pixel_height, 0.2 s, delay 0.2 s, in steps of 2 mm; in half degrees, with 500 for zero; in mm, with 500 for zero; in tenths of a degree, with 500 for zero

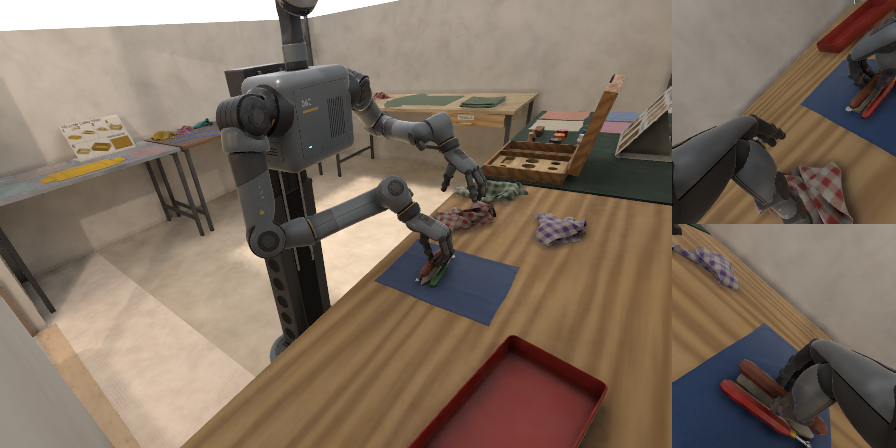R 220 536 759, 9 99 -6, 82 -11 -57, 14, tips 16 28 124, 25 59 125, 6 59 125, -13 57 121. L 346 455 982, -1 100 -1, -62 0 79, 96, tips 17 13 122, 29 -106 123, 6 -107 125, -18 -107 121. Base. Camera 1379, -5 47 88, 99 11 0

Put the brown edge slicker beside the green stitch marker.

R437257419500501500486t501513497i500493497m500497499r500498499 L459192462 B500500500
